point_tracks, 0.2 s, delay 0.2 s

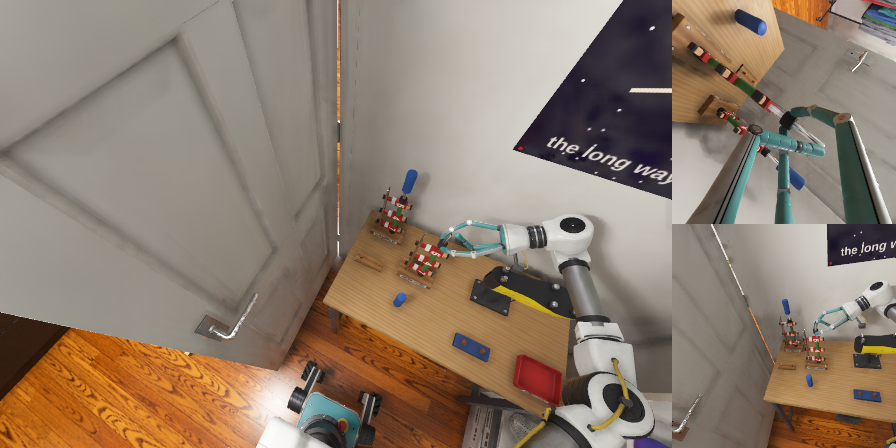R 321 62 798, -88 13 45, -45 -50 -74, 46, tips 0 53 154, 16 9 200, -16 8 200. Base. Camera 986, -1 -51 -86
0: (490.5, 240.0, 0.744)
1: (445.7, 249.0, 0.822)
2: (442.1, 238.9, 0.774)
3: (0.000, 0.053, 0.154)
4: (0.016, 0.009, 0.200)
5: (-0.016, 0.008, 0.200)
base: (0.000, 0.000, 0.000)

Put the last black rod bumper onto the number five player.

0: (485.1, 245.2, 0.771)
1: (441.7, 252.3, 0.843)
2: (439.1, 244.9, 0.805)
4: (0.007, 0.007, 0.198)
5: (-0.008, 0.007, 0.198)
